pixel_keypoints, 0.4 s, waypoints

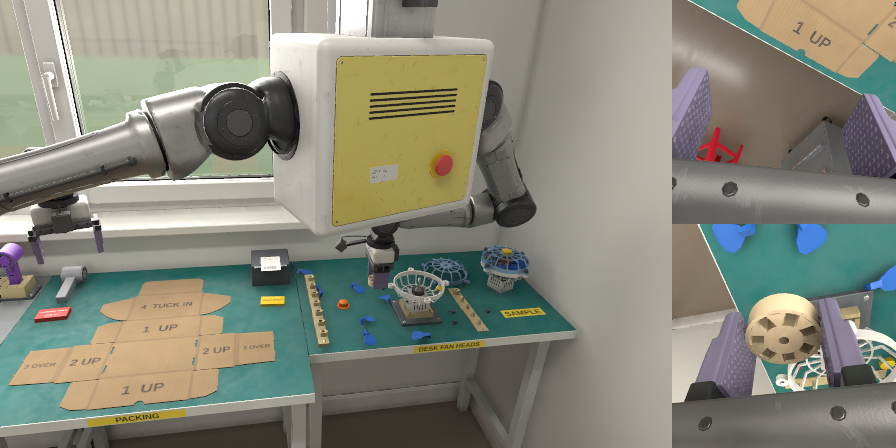R 110 143 1196, -3 91 42, -15 -42 90, 46. L -536 51 916, -3 91 41, 87 -18 46, 94. Base. Camera 1540, 3 -91 -41

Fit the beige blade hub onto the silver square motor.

R583506553581571555576556546 L222453500267528500203545500 B500500500
